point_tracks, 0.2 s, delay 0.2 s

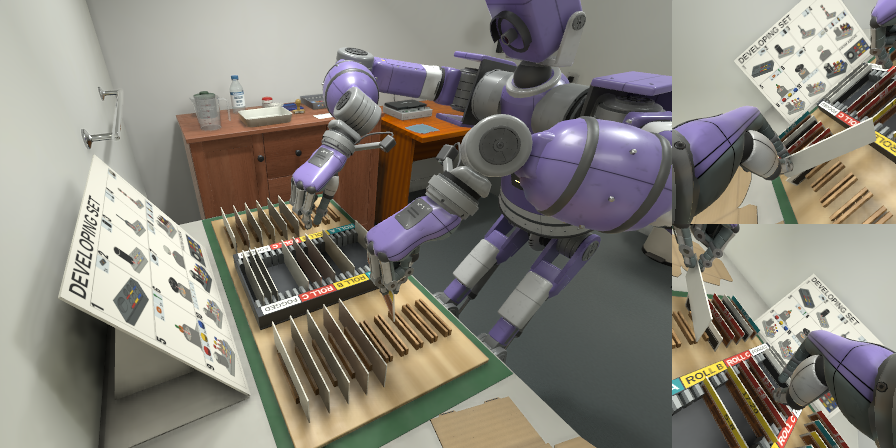R -44 -7 681, -15 86 48, -63 29 -72, 3, tips 15 34 124, 16 59 126, 6 44 74, -10 40 66. L 74 86 495, -2 86 51, 95 -14 27, 0, tips 15 -41 124, 17 -52 126, 6 -45 64, -10 -43 56. Base. Camera 1348, 0 -85 -52
0: (320.3, 160.2, 0.623)
1: (316.0, 217.9, 0.689)
2: (307.9, 221.3, 0.673)
3: (0.015, 0.034, 0.124)
4: (0.016, 0.059, 0.126)
5: (0.006, 0.044, 0.074)
6: (-0.010, 0.040, 0.066)
10: (397.6, 209.1, 0.434)
11: (394.8, 283.8, 0.497)
12: (381.6, 286.4, 0.492)
13: (0.015, -0.041, 0.124)
14: (0.017, -0.052, 0.126)
15: (0.006, -0.045, 0.064)
16: (-0.010, -0.043, 0.056)
base: (0.000, 0.000, 0.000)

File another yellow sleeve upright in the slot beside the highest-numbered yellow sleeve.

0: (335.2, 145.1, 0.627)
1: (326.7, 203.5, 0.693)
2: (321.6, 207.4, 0.674)
3: (0.015, 0.035, 0.124)
4: (0.015, 0.060, 0.126)
10: (377.8, 185.7, 0.473)
11: (373.4, 260.4, 0.531)
12: (360.1, 259.6, 0.530)
13: (0.016, -0.052, 0.120)
14: (0.019, -0.041, 0.121)
15: (0.006, -0.045, 0.063)
16: (-0.010, -0.043, 0.055)
